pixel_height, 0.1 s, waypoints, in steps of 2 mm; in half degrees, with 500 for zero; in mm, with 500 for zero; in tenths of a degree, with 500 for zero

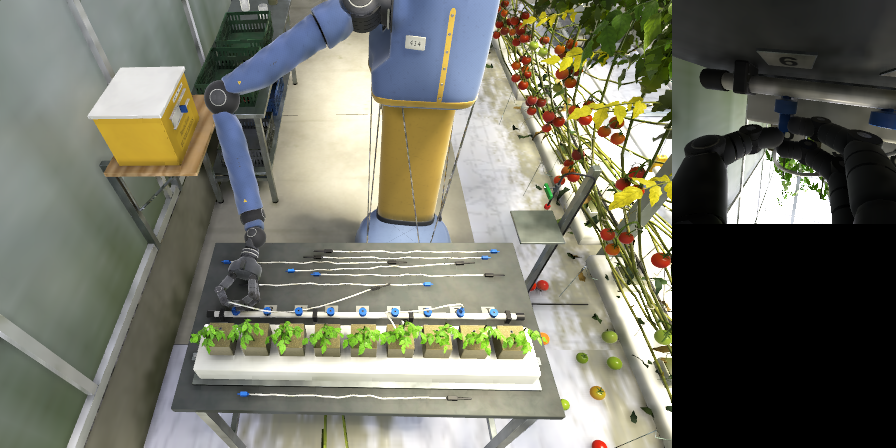R -378 1200 663, -18 16 -97, 98 6 -17, 0, tips 0 -12 157, 15 13 160, -15 2 158. Base. Camera 2056, -3 77 64, 100 4 0

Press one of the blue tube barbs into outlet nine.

R233307428500500500503t500494500i500505499m500515501 B500501500
